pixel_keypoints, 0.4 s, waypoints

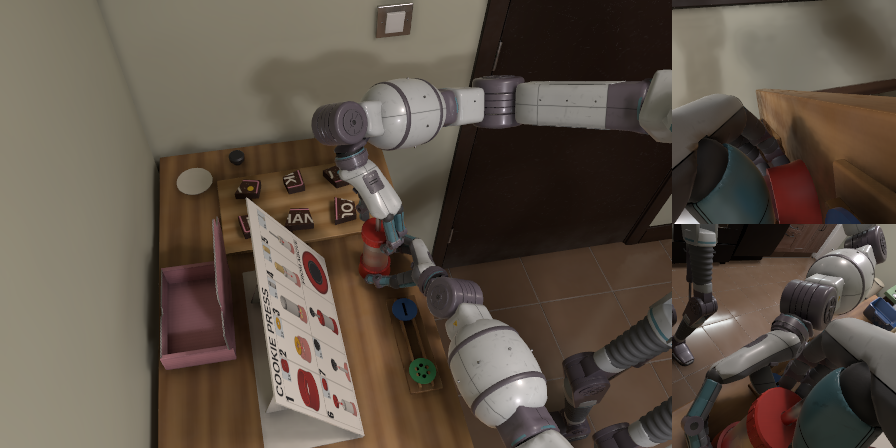R 88 10 1252, -1 60 80, 57 66 -49, 71, tips 22 12 153, 30 105 155, 6 102 155. L 98 89 1354, -82 8 57, -33 75 -57, 63, tips 22 -14 153, 29 -98 155, 5 -97 155. Base. Camera 2022, 0 -60 -80

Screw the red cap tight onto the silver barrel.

R544451501529487499553524503t499506500i500494500m500498500 L588552500537574503545538497t501472496i500517498m500509498 B501500500
